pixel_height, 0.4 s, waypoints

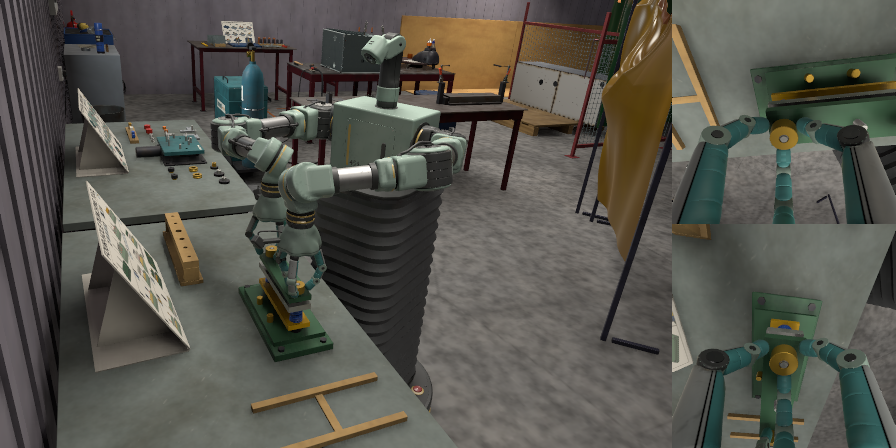R -118 607 1169, 0 100 0, 100 0 2, 40, tips 0 -28 147, 24 14 147, -24 14 146. L -43 606 1004, 0 100 0, -75 0 66, 35, tips 0 25 146, 23 -14 146, -20 -12 146. Base. Camera 753, 3 41 91, 100 -7 0

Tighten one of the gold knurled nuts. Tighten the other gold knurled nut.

R271249146500382500501t500500500i501500499m499500500 L297284147499382500505t500501500i500500500m497498500 B500500500
